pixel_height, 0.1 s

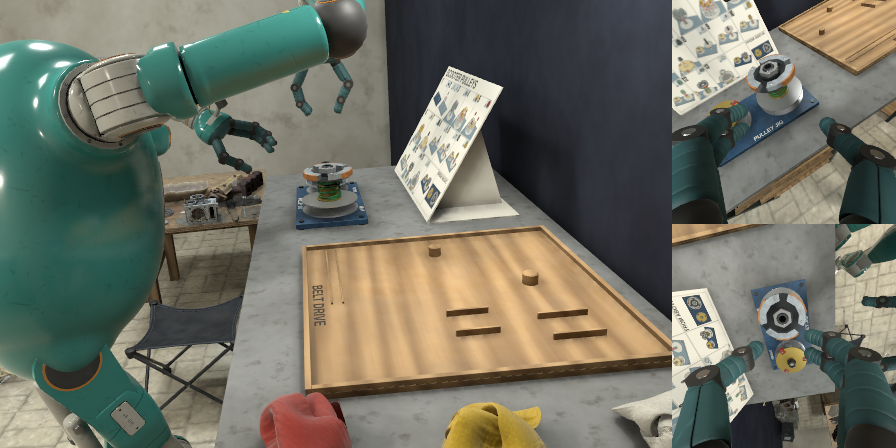R -41 200 1268, -2 100 0, -100 -2 8, 45, tips 0 -31 145, 12 30 147, -12 31 147. L -190 299 1297, 80 55 -24, -45 29 -85, 80, tips 0 49 146, 12 -48 147, -12 -48 147. Base. Camera 441, -2 34 94, 100 7 0

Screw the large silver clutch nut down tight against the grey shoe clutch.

done
